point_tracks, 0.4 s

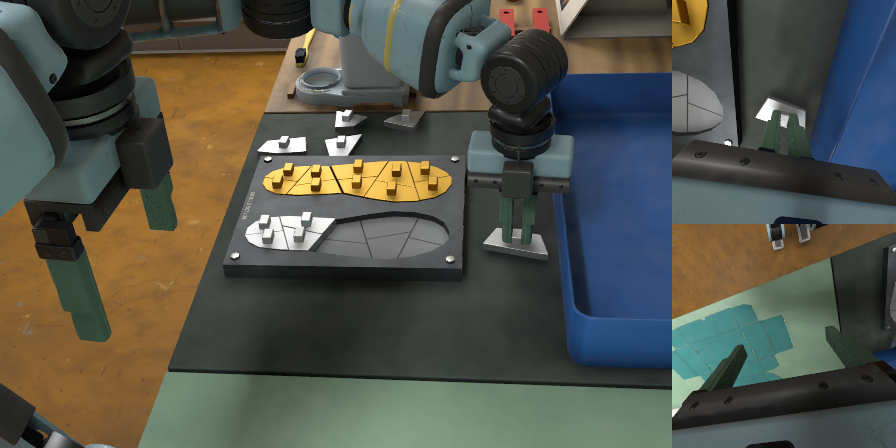R -146 29 646, 8 80 60, 23 -60 77, 110. L 212 8 1076, 8 80 60, 97 8 -24, 11. Base. Camera 695, -9 -80 -60
0: (85.5, 115.8, 0.574)
1: (87.2, 327.4, 0.596)
2: (162.3, 209.6, 0.696)
10: (520.1, 142.5, 1.004)
11: (529.8, 230.7, 1.072)
12: (502.9, 228.7, 1.080)
base: (0.000, 0.000, 0.000)

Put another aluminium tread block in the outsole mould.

0: (85.0, 115.6, 0.574)
1: (86.7, 327.2, 0.596)
2: (161.9, 209.5, 0.696)
10: (491.5, 105.5, 0.977)
11: (498.8, 197.8, 1.047)
12: (481.1, 196.8, 1.051)
